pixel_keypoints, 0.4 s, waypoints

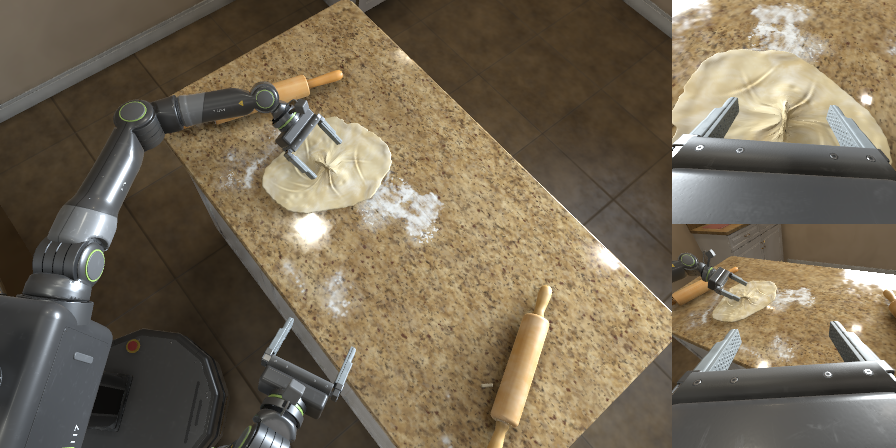R -30 205 860, 38 -63 68, 91 40 -13, 110. L -30 -169 1237, 67 63 39, -53 78 -34, 110. Camera 2042, 4 -38 -92

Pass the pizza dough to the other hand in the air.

R452760500 L458363522476439522503384521
